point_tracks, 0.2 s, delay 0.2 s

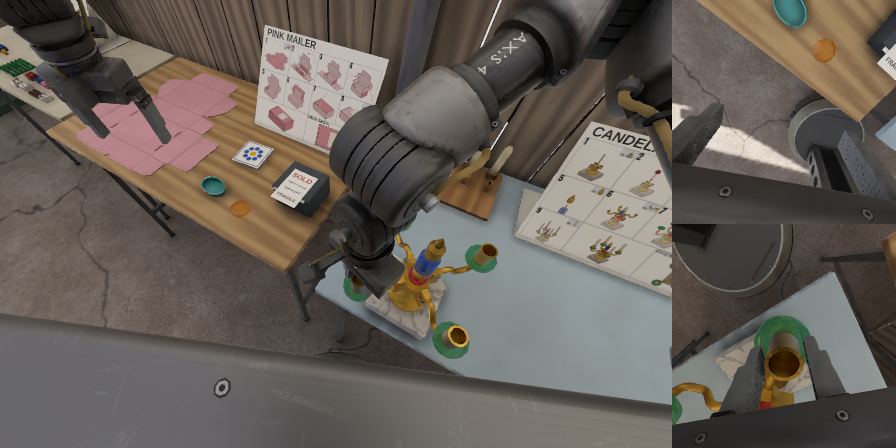R 42 101 480, 0 54 84, -66 -63 41, 37. L -366 -164 486, 0 54 84, 99 10 -7, 110. Base. Camera 634, 0 -54 -84
0: (365.0, 248.4, 0.380)
1: (370.0, 291.5, 0.469)
2: (347.8, 268.5, 0.492)
10: (77.9, 61.9, 0.386)
11: (165.5, 134.5, 0.482)
12: (97.3, 128.7, 0.491)
base: (0.000, 0.000, 0.000)

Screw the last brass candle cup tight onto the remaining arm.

0: (364.9, 248.3, 0.380)
1: (363.8, 282.0, 0.478)
2: (353.5, 277.2, 0.483)
10: (78.1, 62.2, 0.386)
11: (165.6, 134.7, 0.482)
12: (97.5, 128.9, 0.491)
